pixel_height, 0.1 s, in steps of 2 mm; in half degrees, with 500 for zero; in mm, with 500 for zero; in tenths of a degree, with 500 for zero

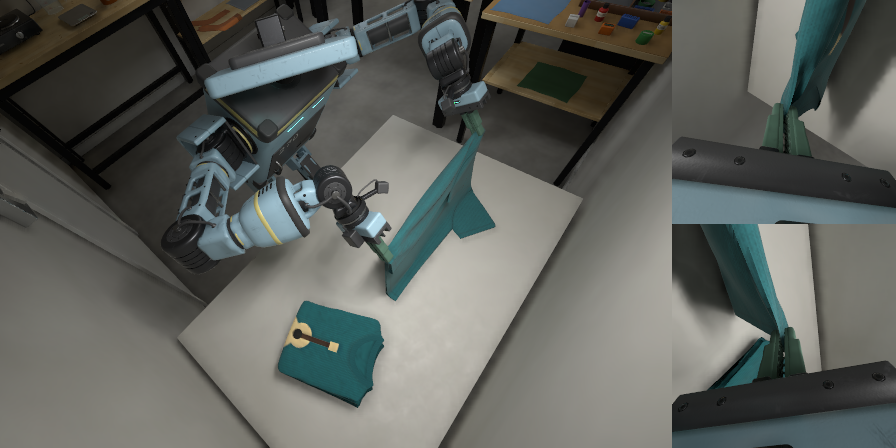R 22 664 296, 46 81 -37, 63 -59 -50, 4. L 295 663 647, 47 80 -36, -63 59 50, 4. Base. Camera 1726, -12 86 50, 99 13 0

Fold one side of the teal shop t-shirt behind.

R380254526502500502497 L471131526502500502498 B500500500
